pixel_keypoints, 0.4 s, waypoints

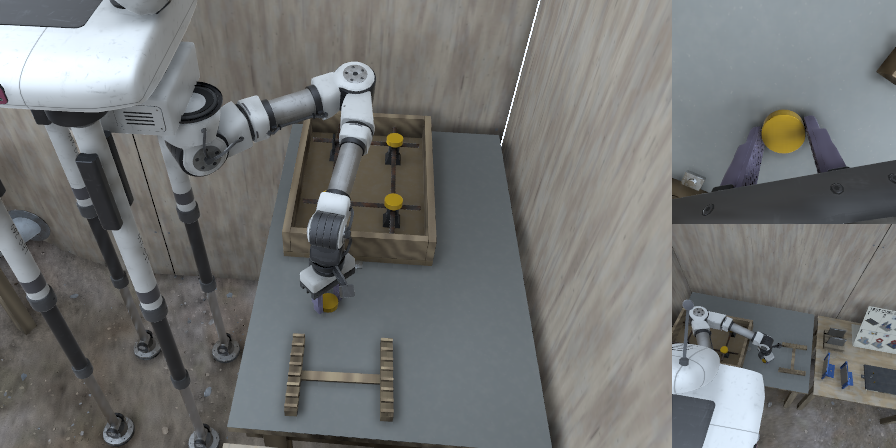R -17 167 1294, 0 69 72, -76 47 -45, 44. Base. Camera 1070, 1 -69 -73

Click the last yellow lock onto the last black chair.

R491555493500600492483617496 B500500500
